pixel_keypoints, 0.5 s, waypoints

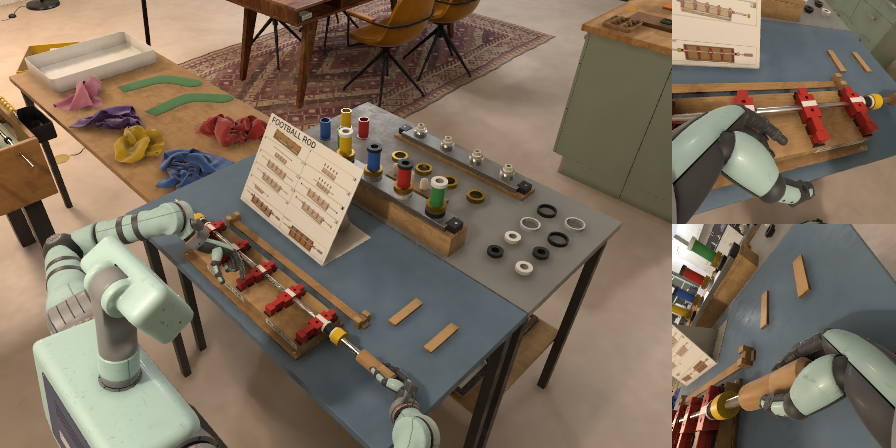R 98 327 1250, -69 -45 56, 61 4 79, 23, tips 13 20 105, 18 55 106, 3 56 105. L -256 133 1372, 35 91 -21, -65 7 -76, 33, tips 12 -8 104, 13 -70 106, 5 -37 62. Base. Camera 1089, 0 -77 -64

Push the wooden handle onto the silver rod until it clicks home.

R584766499540718503546715494t501520494i499487496m500494498 L382512500389581502403576498t500500500i500500500m500500501 B500500500
